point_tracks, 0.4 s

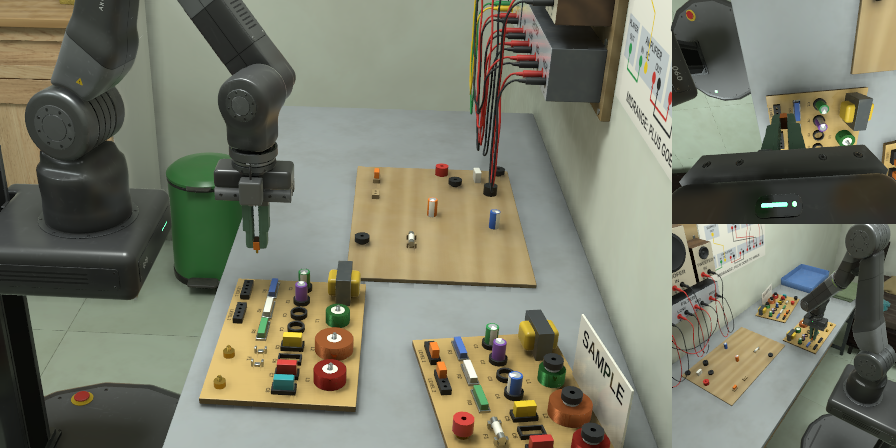R -119 22 1355, -1 88 47, 100 4 -6, 9. Base. Camera 735, 1 -89 -46
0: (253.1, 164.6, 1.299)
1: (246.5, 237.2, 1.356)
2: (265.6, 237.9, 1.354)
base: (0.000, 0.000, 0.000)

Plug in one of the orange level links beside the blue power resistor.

0: (241.4, 197.9, 1.291)
1: (235.6, 269.9, 1.347)
2: (253.3, 270.7, 1.345)
